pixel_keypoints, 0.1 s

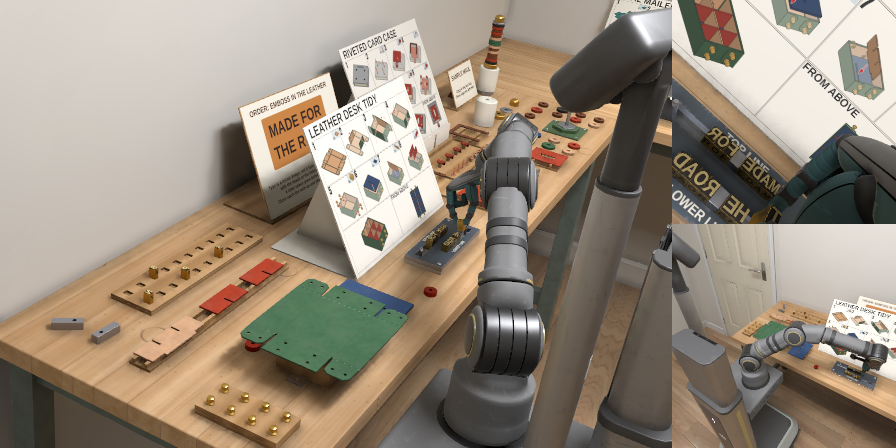R 255 -10 1896, 1 95 32, -86 -15 49, 3, tips 14 28 104, 13 50 105, 6 38 53. Base. Camera 887, 12 -88 -46

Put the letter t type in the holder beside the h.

R624415504625501504618499503t501510497i502489496m500499501 B500500500
